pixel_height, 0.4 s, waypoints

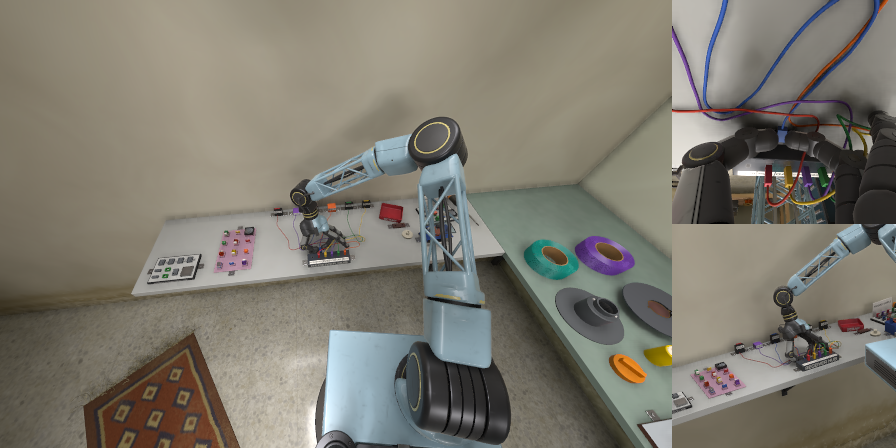R -65 824 539, 18 95 -27, 94 -9 32, 7, tips 0 -19 158, 30 112 166, 0 11 160, -30 109 169. Camera 832, 0 77 64, 100 0 0

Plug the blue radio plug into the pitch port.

R318249006500500501493t500503499i500501500m500498499r500504497
